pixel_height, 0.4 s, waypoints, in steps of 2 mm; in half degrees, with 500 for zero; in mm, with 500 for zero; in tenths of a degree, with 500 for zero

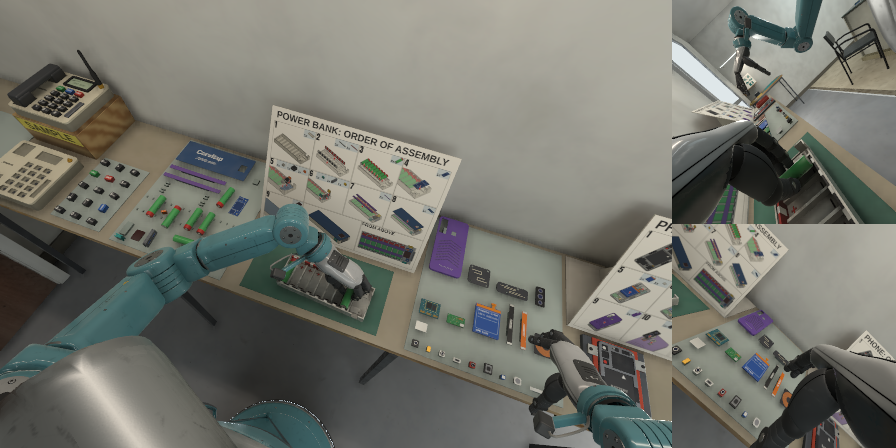R 382 613 76, 0 100 0, 33 0 94, 96, tips 15 -12 123, 21 106 124, 4 106 125. L 65 723 256, 19 98 -10, -90 21 39, 14, tips 15 -32 124, 21 -60 125, 4 -61 125. Base. Camera 1620, 4 86 52, 100 -5 0

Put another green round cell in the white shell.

Rt500500500 L348292447499500492502t500501500i500499500m500499500 B500500500
